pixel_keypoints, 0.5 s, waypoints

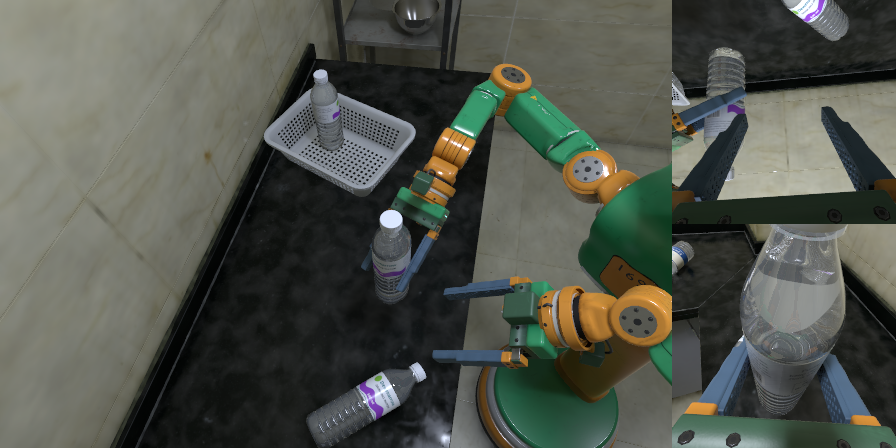R 80 81 750, -47 88 9, -78 -46 42, 57. L 153 135 623, -69 19 70, -28 82 -50, 80. Camera 906, -11 -55 -83

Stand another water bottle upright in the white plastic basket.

R573406573526484611514445611 L699641499606700499617598499
